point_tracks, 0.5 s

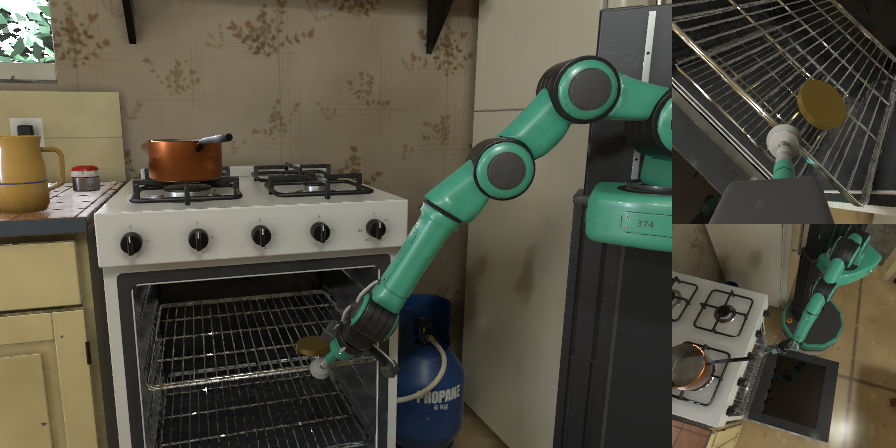R -37 305 1077, -38 53 76, 48 -59 65, 40. Camera 793, 0 -98 -19
0: (339.4, 348.1, 0.986)
1: (310.3, 379.3, 1.057)
2: (324.6, 357.2, 1.096)

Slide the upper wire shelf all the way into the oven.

0: (332.5, 338.5, 1.031)
1: (305.2, 369.0, 1.102)
2: (319.1, 348.2, 1.141)
